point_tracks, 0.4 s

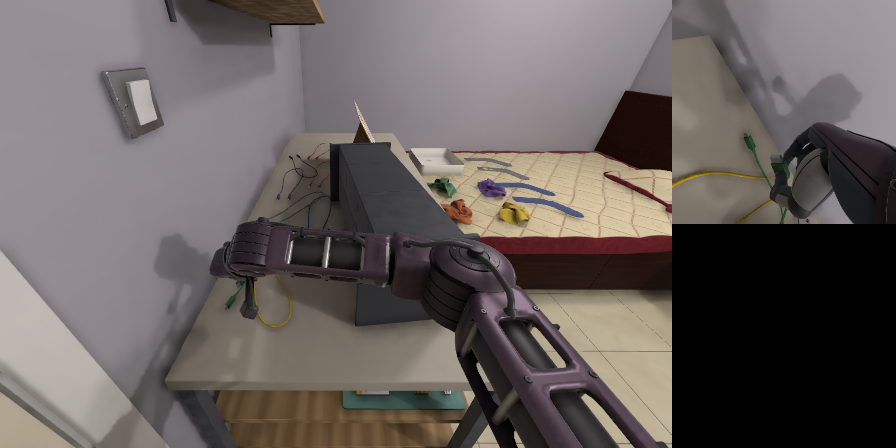R -184 105 538, 11 40 91, -98 -11 17, 0, tips 14 29 90, 16 46 92, 5 38 52, -8 35 47, -18 35 43. Base. Head 4 33. Camera 1260, 0 -84 -54
0: (210.4, 258.8, 0.429)
1: (247.2, 276.6, 0.536)
2: (237.8, 275.1, 0.540)
3: (0.014, 0.029, 0.090)
4: (0.016, 0.046, 0.092)
5: (0.005, 0.038, 0.052)
6: (-0.008, 0.035, 0.047)
7: (-0.018, 0.035, 0.043)
base: (0.000, 0.000, 0.000)
head: (0.074, 0.575)

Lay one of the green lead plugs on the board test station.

0: (204.7, 240.6, 0.409)
1: (244.1, 262.9, 0.516)
2: (234.5, 261.4, 0.520)
3: (0.018, 0.047, 0.079)
4: (0.020, 0.029, 0.079)
